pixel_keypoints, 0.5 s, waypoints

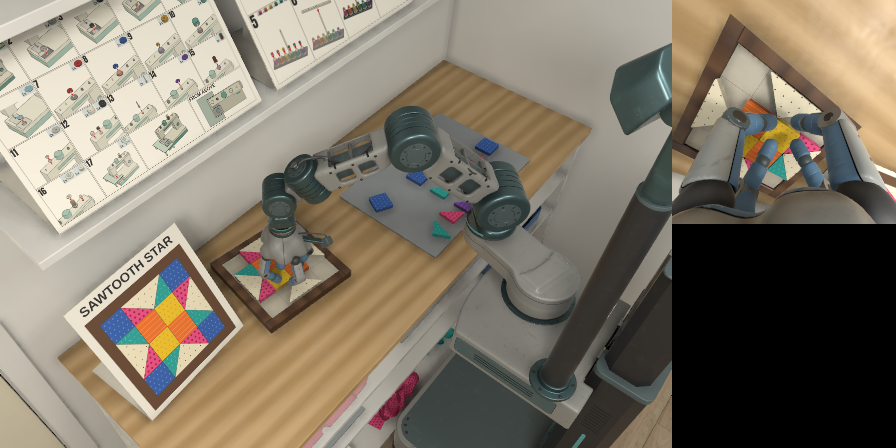R -114 112 1436, 0 65 76, -83 43 -36, 32, tips 0 -25 158, 25 0 158, 0 25 158, -25 0 157. Base. Camera 1229, -1 -65 -76

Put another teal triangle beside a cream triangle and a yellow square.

R522482534530529528512534536t500500500i500500500m500500500r500500500 B500500500
